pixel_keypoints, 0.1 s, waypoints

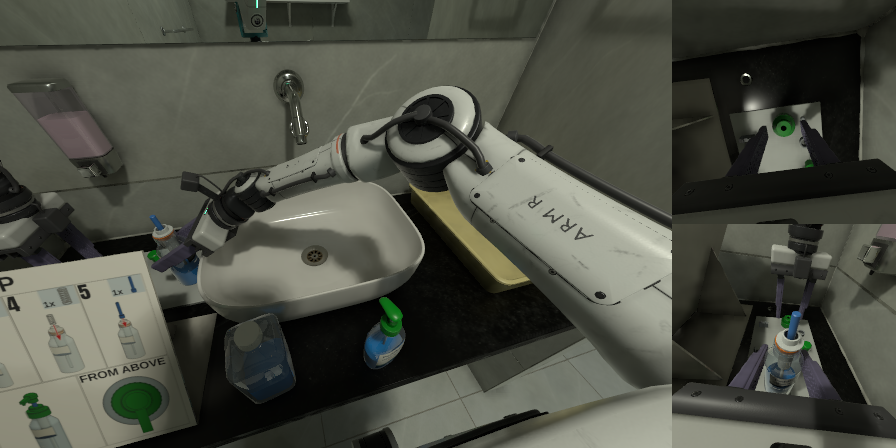R -359 62 480, -84 47 28, -13 -67 74, 59. L -548 104 495, 0 74 67, -26 -65 72, 60. Base. Camera 460, 0 -74 -67

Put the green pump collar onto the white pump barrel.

R370503499326561506339525492 L210517515265552512246595513 B500500500
